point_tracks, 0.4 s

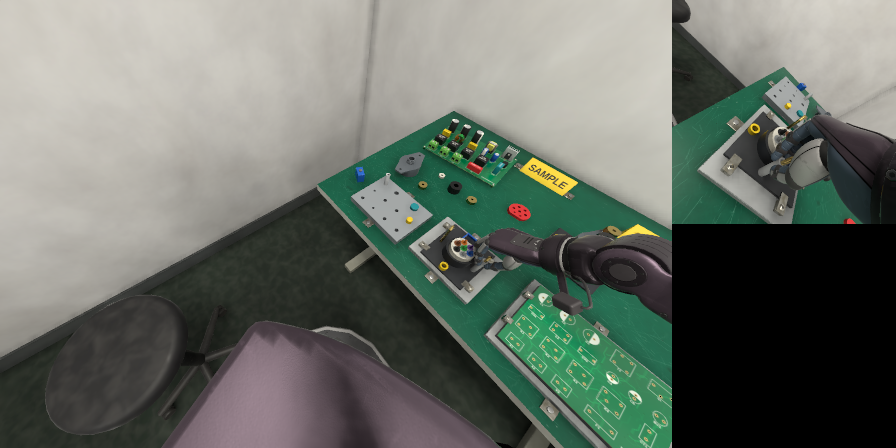R 310 79 469, 1 51 86, -60 -69 41, 4, tips 13 29 104, 20 45 105, 6 47 105, -8 36 48, -18 35 44. Base. Camera 1255, 0 -54 -84
0: (524.1, 234.0, 0.366)
1: (488.3, 265.2, 0.464)
2: (478.1, 256.3, 0.474)
3: (0.013, 0.029, 0.104)
4: (0.020, 0.045, 0.105)
5: (0.006, 0.047, 0.105)
6: (-0.008, 0.036, 0.048)
7: (-0.018, 0.035, 0.044)
base: (0.000, 0.000, 0.000)

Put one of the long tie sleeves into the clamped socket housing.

0: (524.2, 233.9, 0.366)
1: (492.1, 268.4, 0.460)
2: (474.6, 253.2, 0.478)
3: (0.012, 0.019, 0.104)
4: (0.021, 0.059, 0.105)
5: (0.006, 0.058, 0.105)
6: (-0.008, 0.035, 0.048)
7: (-0.018, 0.035, 0.045)
